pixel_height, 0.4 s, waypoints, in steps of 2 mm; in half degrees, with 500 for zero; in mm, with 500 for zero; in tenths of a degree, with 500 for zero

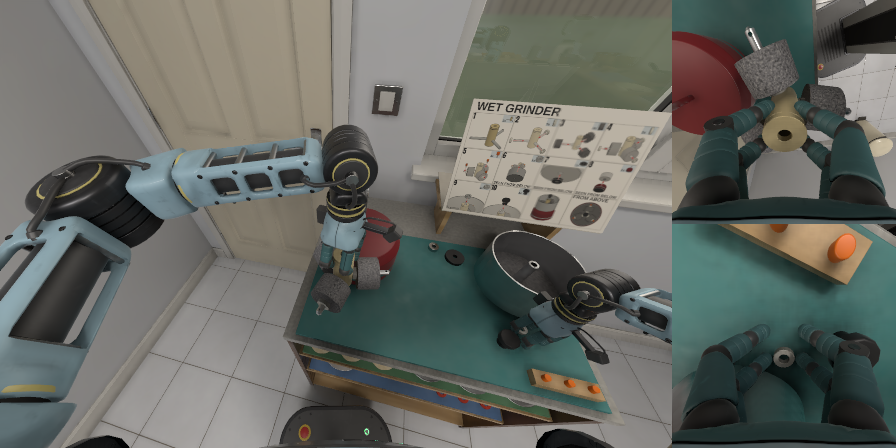R 480 596 177, 1 100 -5, -98 0 -18, 28, tips 19 -22 131, 19 22 131, -19 22 131, -19 -22 131. L 14 373 253, -1 100 0, -39 0 -92, 18, tips 19 18 130, 19 -17 130, -19 -16 130, -19 16 130. Base. Camera 1444, 0 73 68, 100 0 0

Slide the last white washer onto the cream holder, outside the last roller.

R529335423500500500495t500505500i500495500m500496500r500505500 L343257538500500500485t498474487i508539473m508537475r508463475 B500500500
